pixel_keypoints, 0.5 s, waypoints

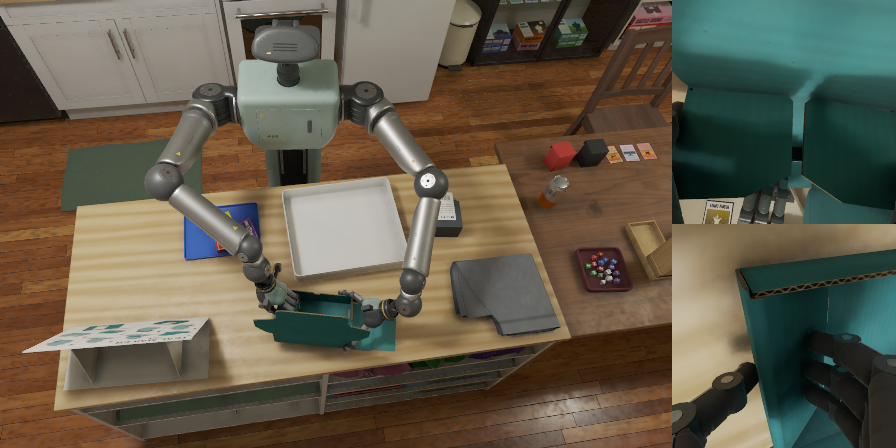R -166 270 1590, 23 63 74, 97 -5 -25, 33, tips 0 -27 145, 23 25 146, 0 23 146, -23 22 146. L 29 301 1608, -78 30 55, -2 87 -49, 126, tips 0 90 135, 23 -75 145, 0 -81 141, -23 -82 141. Base. Camera 1584, 4 -49 -87

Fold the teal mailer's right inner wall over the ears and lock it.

R444596510441626507453627515t500506499i500497499m500500500r500500500 L538630500507675500507608500t500485508i500516505m500504502r500506503 B500500500
